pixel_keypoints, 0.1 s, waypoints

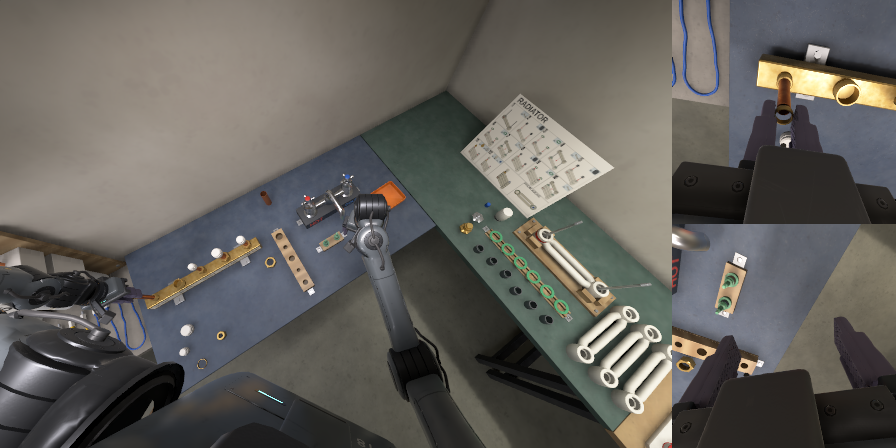R 82 38 750, 0 36 93, 93 35 -14, 94. L -659 234 752, 0 36 93, 84 -50 20, 18. Base. Head 22 69. Camera 944, 0 -36 -93

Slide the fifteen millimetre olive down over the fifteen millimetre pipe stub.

R529496500 L265601510302604506297609511 B500500500 E505499
